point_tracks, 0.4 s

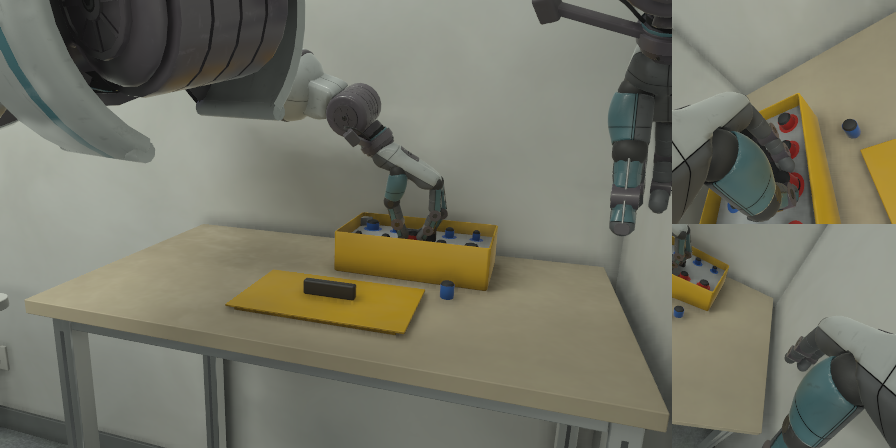R 307 -19 557, -2 97 25, 58 -19 79, 119, tips 21 -14 152, 30 130 154, 6 130 155. L 147 14 1019, 0 96 28, -100 -2 8, 14, tips 21 -38 153, 30 -72 154, 6 -73 154. Base. Camera 351, 2 -97 -25
0: (652.4, 83.7, 0.527)
1: (622.5, 216.5, 0.502)
2: (642.5, 194.0, 0.612)
3: (0.021, -0.014, 0.152)
4: (0.030, 0.130, 0.154)
5: (0.006, 0.130, 0.155)
10: (415.7, 167.2, 0.985)
11: (404.1, 230.0, 1.020)
12: (422.3, 230.4, 1.017)
13: (0.021, -0.038, 0.153)
14: (0.030, -0.072, 0.154)
15: (0.006, -0.073, 0.154)
base: (0.000, 0.000, 0.000)

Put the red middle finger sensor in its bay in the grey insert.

0: (652.6, 83.6, 0.527)
1: (622.7, 216.5, 0.502)
2: (642.6, 193.9, 0.612)
10: (415.2, 172.3, 0.987)
11: (407.4, 234.9, 1.022)
12: (418.1, 235.2, 1.020)
13: (0.023, -0.054, 0.148)
14: (0.030, -0.063, 0.151)
15: (0.007, -0.068, 0.152)
